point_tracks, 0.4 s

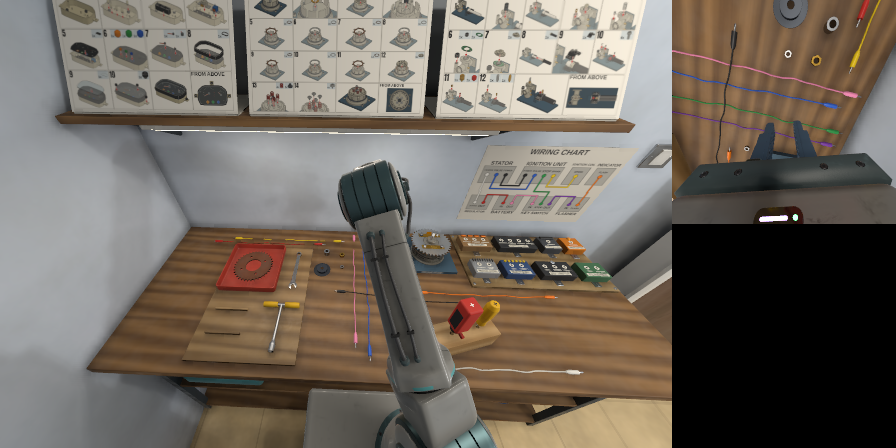R 133 63 876, 1 75 66, -27 -63 73, 26. Base. Head 2 41. Camera 761, 0 -75 -66
0: (374.8, 214.8, 0.797)
1: (373.9, 244.8, 0.860)
2: (369.1, 236.0, 0.893)
base: (0.000, 0.000, 0.000)
head: (0.040, 0.719)

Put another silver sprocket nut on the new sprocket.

0: (350.4, 229.3, 0.828)
1: (353.7, 256.2, 0.895)
2: (344.9, 249.4, 0.920)
